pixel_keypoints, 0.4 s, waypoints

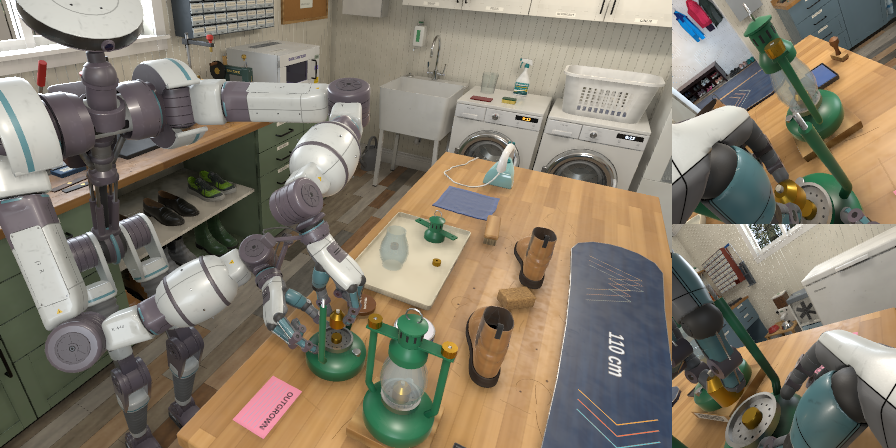R -43 250 994, 80 60 0, -35 46 -82, 32, tips 27 22 153, 25 95 155, 9 54 91. L 3 188 945, -4 86 51, -87 -27 40, 14, tips 22 -35 153, 23 -83 154, 9 -55 78. Base. Camera 772, 4 -86 -50

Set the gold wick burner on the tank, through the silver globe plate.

R438623504485659509475686504t494499500i496500500m500500500 L504574511497639507505644513t502488497i501511497m500500500
